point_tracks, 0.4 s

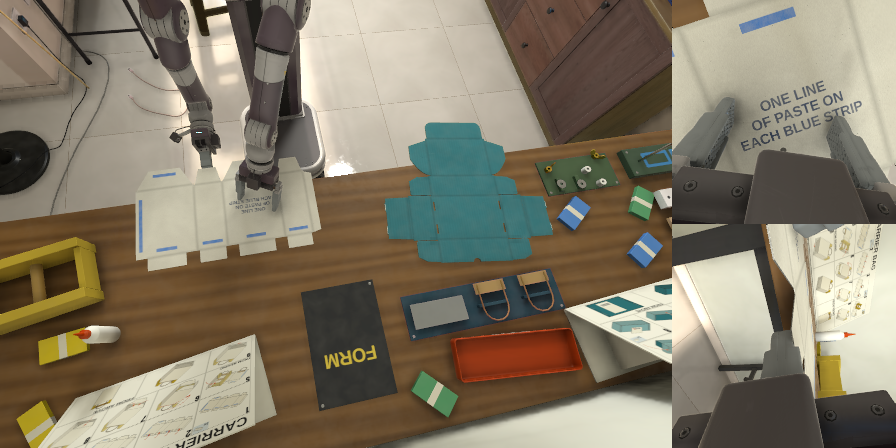R -387 -154 992, 17 98 -14, 11 -16 -98, 0. L -224 -69 946, -20 67 72, -95 -32 3, 94. Base. Camera 907, 8 -32 -94
0: (202.2, 134.5, 1.009)
1: (207.6, 172.9, 1.002)
2: (205.8, 170.8, 0.982)
10: (258.6, 166.1, 0.860)
11: (238.6, 192.9, 0.948)
12: (275.9, 205.3, 0.945)
base: (0.000, 0.000, 0.000)

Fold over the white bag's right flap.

0: (198.7, 130.7, 0.974)
1: (204.4, 170.5, 0.967)
2: (202.4, 168.2, 0.947)
10: (258.8, 167.1, 0.865)
11: (238.9, 193.6, 0.953)
12: (276.0, 205.9, 0.949)
